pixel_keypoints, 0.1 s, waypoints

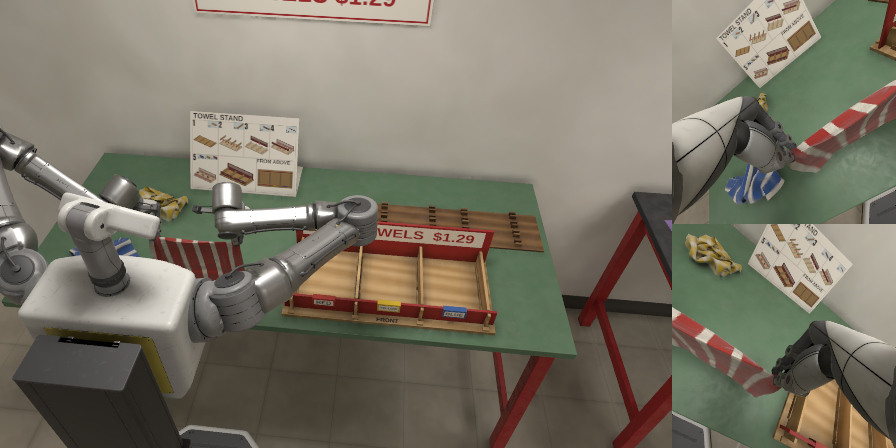R -295 47 1566, -3 84 54, 9 -53 84, 0, tips 17 41 134, 26 52 135, 6 52 134, -11 47 60. L -546 31 1584, -3 84 54, -12 54 -84, 0, tips 17 -40 134, 26 -53 135, 6 -51 135, -11 -47 60. Base. Camera 1363, 1 -72 -70

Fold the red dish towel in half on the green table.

R398472497400528496401522496t503532485i495484492m498487492r500500500 L310463496315518495317512495t504467484i494517492m499516490r500500500 B500501500
